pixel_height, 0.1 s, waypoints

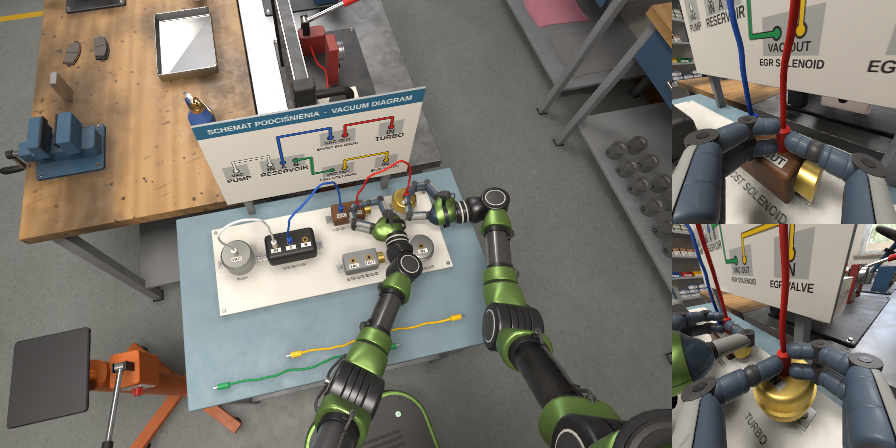R 196 998 537, -83 18 53, 53 -7 85, 4, tips 0 -10 127, 12 11 131, -12 12 131. L 58 1003 509, -73 10 67, 68 10 73, 4, tips 0 9 126, 12 -12 131, -12 -12 131. Base. Camera 1075, 0 91 41, 100 0 0

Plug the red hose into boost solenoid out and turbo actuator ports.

R403195063498501499496t500520483i500481487m500481488 L354205062499500500496t500481485i500519487m500519487 B500500500
